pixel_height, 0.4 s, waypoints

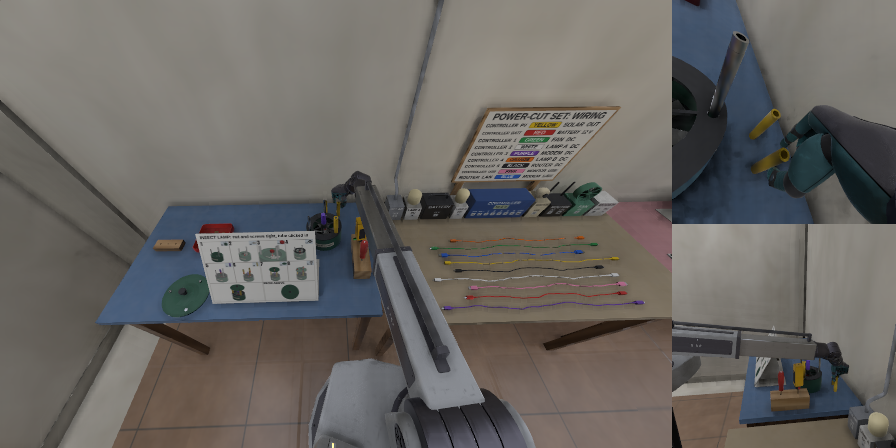R 13 805 808, 0 100 0, -72 0 70, 17, tips 15 23 122, 15 72 123, 6 37 87, -9 31 78, -18 32 70. Base. Camera 893, 0 77 64, 100 0 0

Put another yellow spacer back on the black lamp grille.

R337202089500500500489t500506500i500490499m500500500r500500499l500500500 B500500500
